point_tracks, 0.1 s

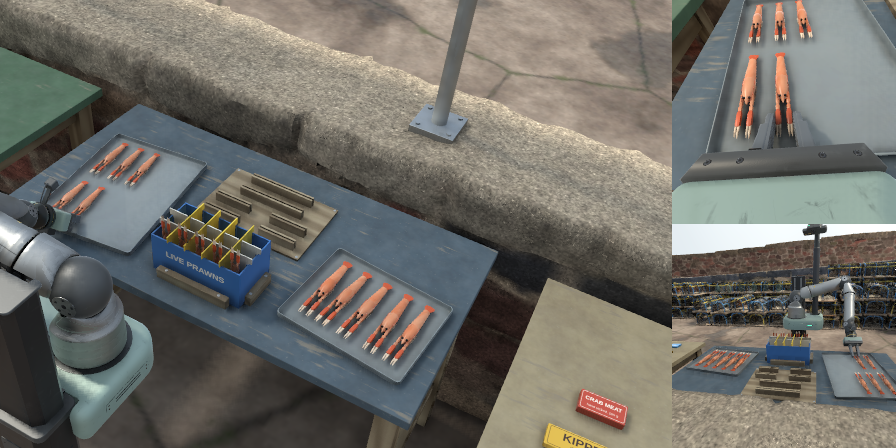R -706 -19 1971, 18 0 98, 94 30 -17, 25. Base. Camera 1401, 11 -74 -67
0: (43.9, 215.4, 1.854)
1: (62.2, 213.6, 1.975)
2: (76.9, 218.5, 1.968)
base: (0.000, 0.000, 0.000)

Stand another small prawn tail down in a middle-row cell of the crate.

0: (43.9, 213.7, 1.849)
1: (63.0, 212.3, 1.971)
2: (76.2, 216.7, 1.964)
